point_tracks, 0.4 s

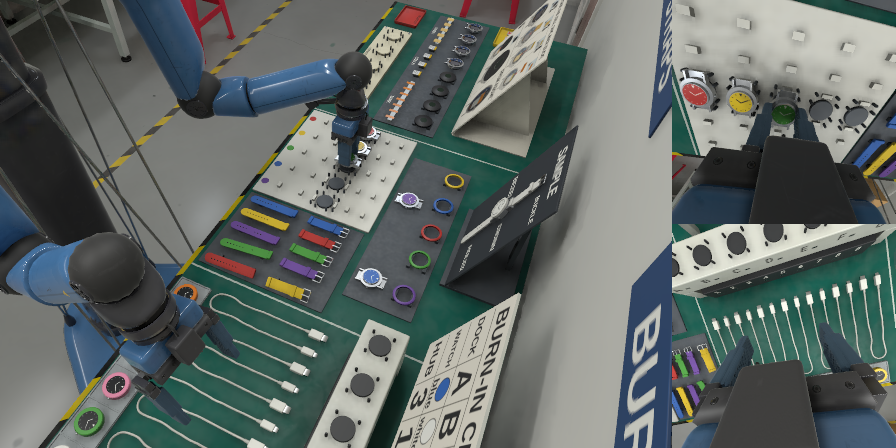R -177 210 683, 31 73 60, -50 67 -55, 94. L 29 -162 1180, -3 63 78, -42 70 -58, 33. Camera 858, 2 -63 -78
0: (156.4, 324.6, 0.610)
1: (229.2, 345.4, 0.714)
2: (174.7, 416.7, 0.651)
10: (349.9, 112.0, 1.087)
11: (342.7, 160.4, 1.165)
12: (351.9, 146.3, 1.196)

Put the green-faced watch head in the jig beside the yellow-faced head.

0: (156.2, 324.4, 0.610)
1: (229.0, 345.2, 0.714)
2: (174.5, 416.5, 0.651)
10: (349.1, 117.6, 1.099)
11: (344.9, 160.7, 1.186)
12: (348.4, 155.3, 1.198)
